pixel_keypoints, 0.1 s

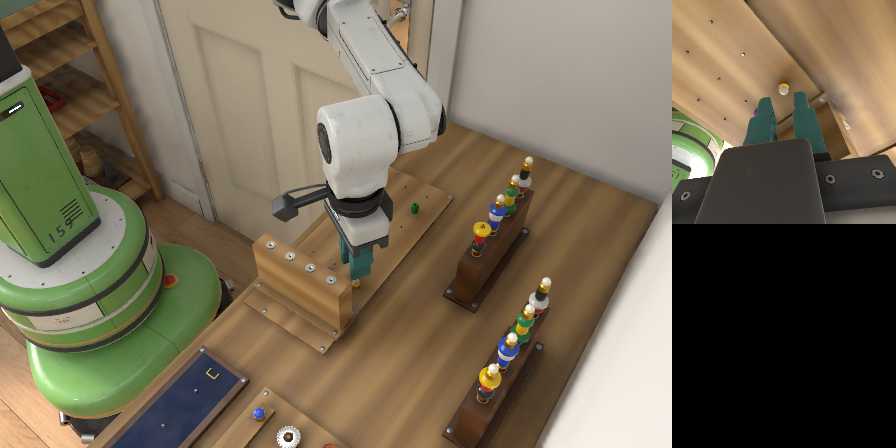R 27 52 794, 3 67 74, 39 68 -62, 20. Base. Camera 688, -3 -67 -75

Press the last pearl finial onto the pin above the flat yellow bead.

R518467502513540502525572502
